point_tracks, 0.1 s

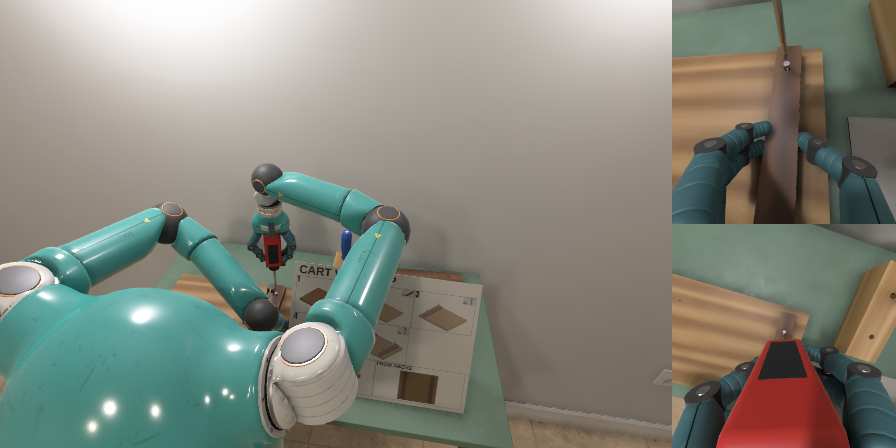R -163 83 1046, -5 78 63, 98 -8 17, 35, tips 0 -26 145, 12 26 146, -12 26 146. L -180 258 1065, -10 28 95, 97 23 4, 28, tips 0 22 145, 12 -21 147, -12 -26 146. Base. Camera 886, 3 -80 -60
0: (269.5, 218.5, 0.971)
1: (261.3, 255.8, 1.041)
2: (282.8, 253.8, 1.050)
3: (0.000, -0.026, 0.145)
4: (0.012, 0.026, 0.146)
5: (-0.012, 0.026, 0.146)
10: (264.1, 318.1, 0.950)
11: (275.9, 322.6, 1.066)
12: (258.1, 318.6, 1.064)
13: (0.000, 0.022, 0.145)
14: (0.012, -0.021, 0.147)
15: (-0.012, -0.026, 0.146)
base: (0.000, 0.000, 0.000)

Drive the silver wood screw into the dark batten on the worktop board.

0: (269.4, 220.6, 0.977)
1: (264.4, 257.4, 1.049)
2: (280.0, 255.8, 1.056)
3: (0.000, 0.008, 0.129)
4: (0.012, -0.002, 0.136)
5: (-0.012, -0.002, 0.136)
10: (264.1, 319.5, 0.953)
11: (273.1, 323.5, 1.068)
12: (260.9, 320.8, 1.066)
13: (0.000, 0.007, 0.141)
14: (0.012, -0.006, 0.141)
15: (-0.012, -0.014, 0.143)
